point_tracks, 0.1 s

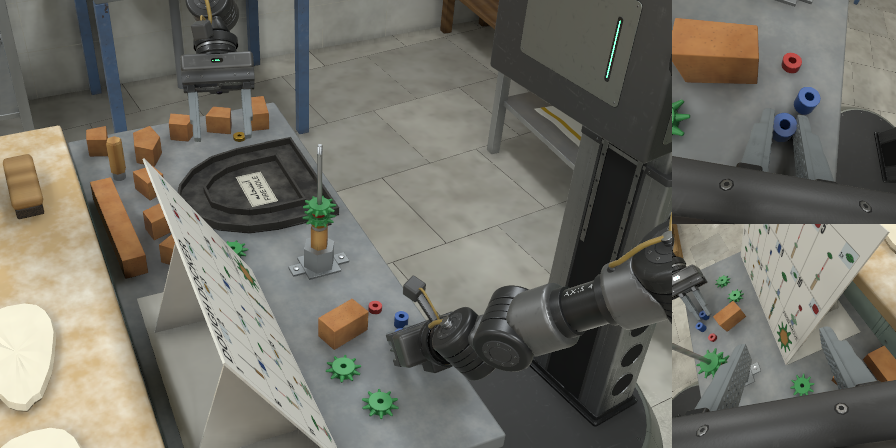R -175 -143 1359, 10 98 -20, -99 8 -12, 66. L 101 170 1344, -35 7 93, 89 -27 35, 20. Base. Camera 985, 2 -78 -62
0: (215.9, 57.2, 1.383)
1: (249.5, 128.5, 1.365)
2: (193.2, 132.0, 1.354)
10: (437.1, 339.0, 1.232)
11: (412.2, 330.6, 1.351)
12: (389.7, 338.8, 1.337)
base: (0.000, 0.000, 0.000)

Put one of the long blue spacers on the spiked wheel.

0: (215.8, 57.3, 1.384)
1: (249.5, 128.5, 1.365)
2: (193.2, 132.1, 1.354)
10: (437.3, 323.4, 1.220)
11: (407.7, 317.5, 1.337)
12: (390.5, 324.2, 1.325)
